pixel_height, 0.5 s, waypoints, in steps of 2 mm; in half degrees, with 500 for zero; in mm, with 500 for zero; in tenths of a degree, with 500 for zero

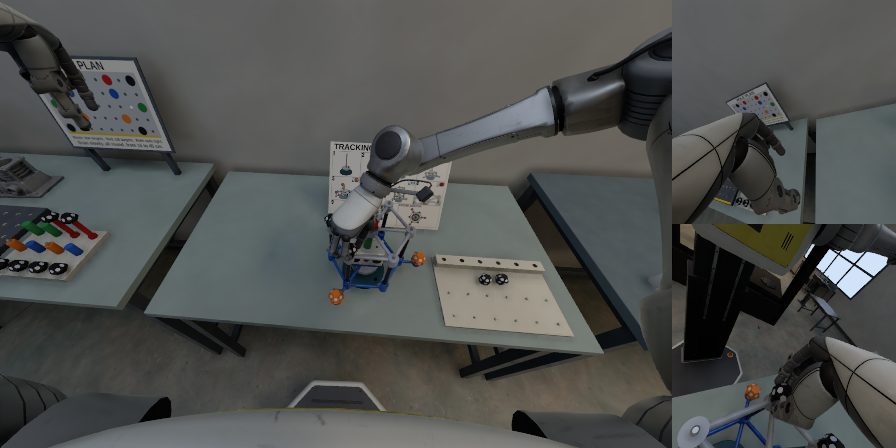R 36 450 300, -1 100 0, -78 -1 -63, 22, tips 15 31 134, 26 67 135, 7 72 135, -11 46 60. L -402 174 383, 0 100 0, 47 0 -89, 35, tips 13 -16 134, 16 -87 136, 7 -47 80, -11 -43 71. Base. Camera 1486, 0 77 64, 100 0 0

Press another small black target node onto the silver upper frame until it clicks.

R350252511500500500484t503543480i496479493m499477490r500500500 L085109656500500500501t500500500i500500500m500500500r500500500 B500500500
